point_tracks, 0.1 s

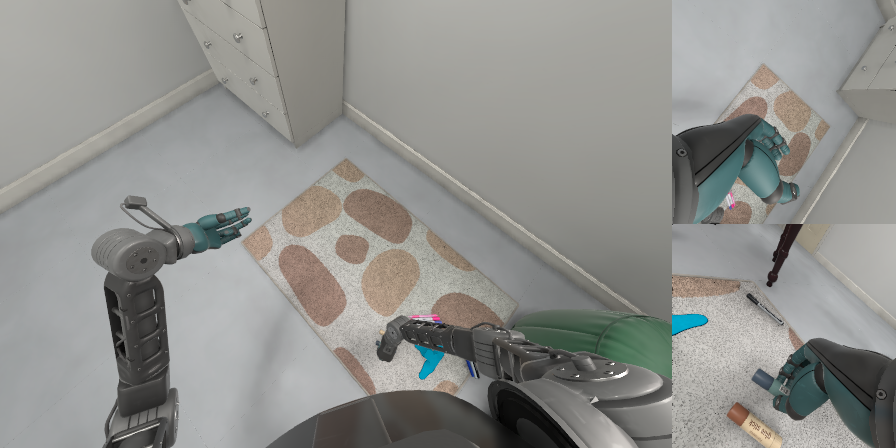R 214 534 975, 3 28 96, -37 90 -25, 14, tips 15 33 124, 24 62 125, 6 62 125, -10 42 56. L -222 -22 541, 79 -43 43, 36 -25 -90, 44, tips 15 -18 125, 24 -76 125, 6 -76 125, -10 -40 66. Base. Head -15 69. Camera 1159, 0 -36 -93
0: (389.8, 353.3, 0.860)
1: (385.5, 341.7, 0.979)
2: (383.1, 349.7, 0.971)
3: (0.015, 0.033, 0.124)
4: (0.024, 0.062, 0.125)
5: (0.006, 0.062, 0.125)
6: (-0.010, 0.042, 0.056)
10: (189.8, 236.6, 0.489)
11: (243.0, 210.1, 0.513)
12: (243.4, 217.7, 0.570)
13: (0.015, -0.018, 0.125)
14: (0.024, -0.076, 0.125)
15: (0.006, -0.076, 0.125)
16: (-0.010, -0.040, 0.066)
base: (0.000, 0.000, 0.000)
head: (-0.263, 1.200)

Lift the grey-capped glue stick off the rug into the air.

0: (388.6, 351.0, 0.834)
1: (383.3, 339.1, 0.953)
2: (381.9, 343.9, 0.949)
3: (0.020, 0.065, 0.109)
4: (0.021, 0.045, 0.118)
5: (0.005, 0.046, 0.117)
6: (-0.010, 0.043, 0.056)
10: (189.8, 236.7, 0.489)
11: (243.0, 210.2, 0.513)
12: (243.3, 217.8, 0.570)
13: (0.015, -0.017, 0.125)
15: (0.007, -0.077, 0.125)
